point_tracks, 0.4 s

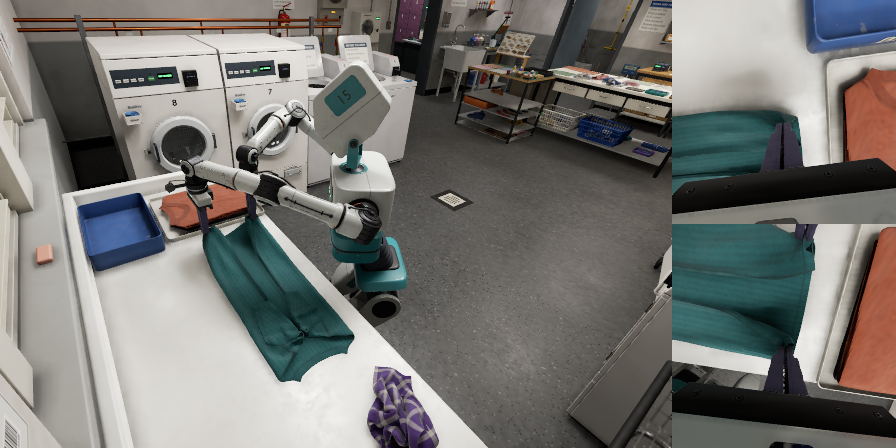R -333 -34 1402, -6 82 57, -60 -48 64, 3. L -485 21 1304, -6 82 57, -59 -49 64, 2. Base. Camera 1731, 6 -82 -57
0: (248.9, 188.0, 1.334)
1: (252.7, 215.8, 1.395)
2: (250.2, 213.1, 1.409)
10: (198.9, 200.8, 1.235)
11: (203.1, 227.1, 1.311)
12: (205.2, 230.0, 1.297)
base: (0.000, 0.000, 0.000)

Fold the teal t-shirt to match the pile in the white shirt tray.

0: (248.0, 178.6, 1.311)
1: (251.8, 207.2, 1.372)
2: (249.4, 204.8, 1.386)
10: (197.1, 190.9, 1.213)
11: (201.5, 218.2, 1.288)
12: (203.5, 221.1, 1.275)
